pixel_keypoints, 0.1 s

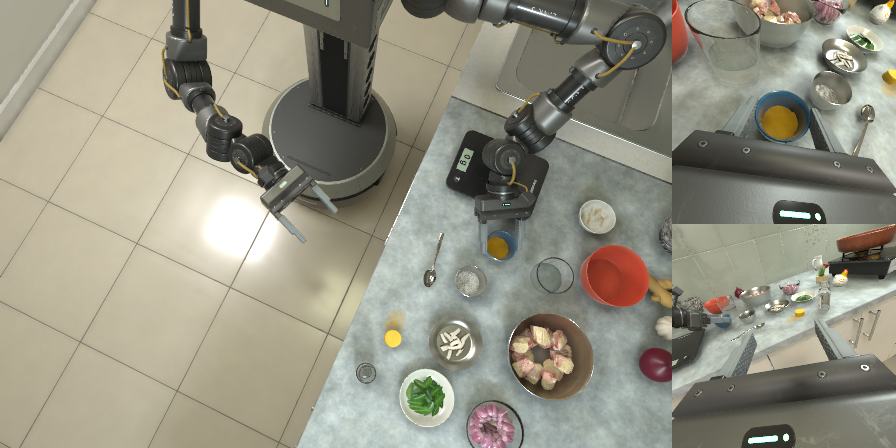R -40 -2 999, 69 72 -5, -72 67 -18, 82. L 380 51 1075, 8 95 31, -100 9 -2, 70. Camera 1101, 0 -25 -97

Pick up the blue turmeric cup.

R442437500 L668451465649531467685526468
